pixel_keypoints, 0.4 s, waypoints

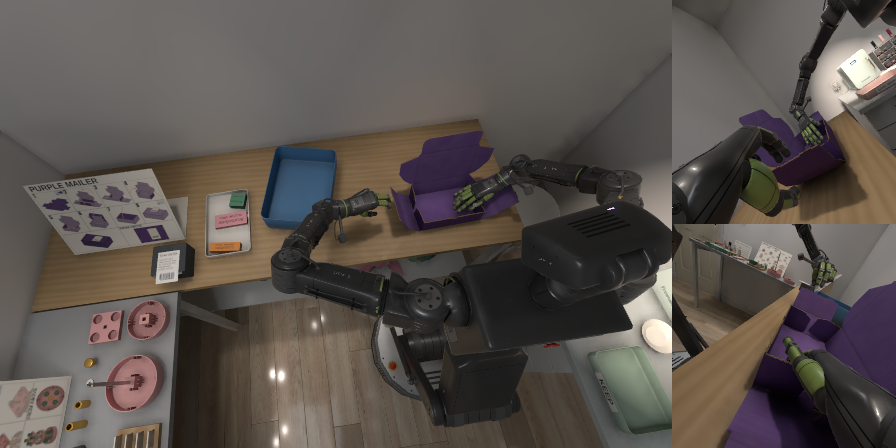R 539 -59 1242, -9 66 75, -98 6 -17, 0, tips 56 104 74, 22 116 120, 4 122 122, -14 118 118, -37 118 91. L 157 -52 1112, 62 12 78, -71 51 49, 42, tips 15 -18 124, 24 -76 126, 6 -75 125, -10 -41 66, -21 -39 59. Base. Camera 1130, -3 -41 -91

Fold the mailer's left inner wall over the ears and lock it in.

R649443507638478504634478504t500500500i500502500m500501500r500500500l500502498 L525475530537489527551476528t500500500i500500500r500500500l501500499 B500500500
